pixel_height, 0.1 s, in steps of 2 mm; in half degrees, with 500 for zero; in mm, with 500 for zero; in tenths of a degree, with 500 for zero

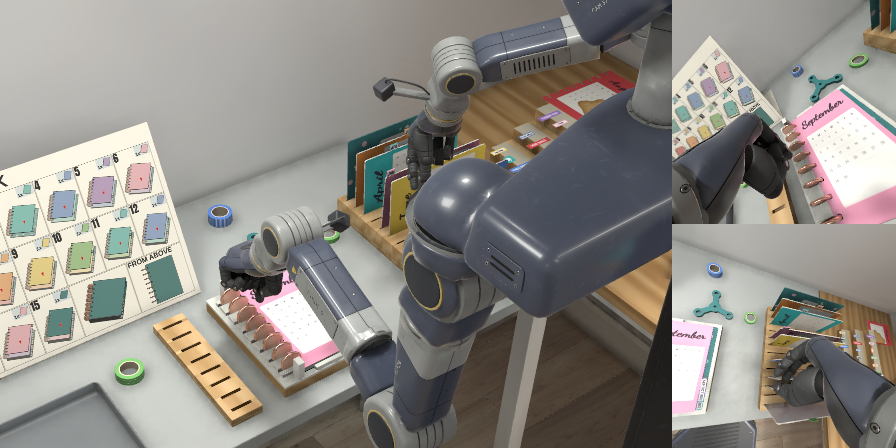R 169 1034 1416, 0 94 -35, -14 35 93, 4, tips 15 37 124, 24 57 126, 6 56 125, -10 40 66, -22 39 59. L -85 1143 1257, 0 100 0, 58 0 -81, 0, tips 21 -44 80, 17 -48 125, 6 -44 75, -10 -40 66, -22 -38 60. Base. Camera 2049, 2 62 78, 100 -3 0

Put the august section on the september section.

R443175506520479506500t500500500i500499500m500500500r500500500l500500499 L257296453500500500500t500500500i499499500m500500500r500500500l500499500 B500500500
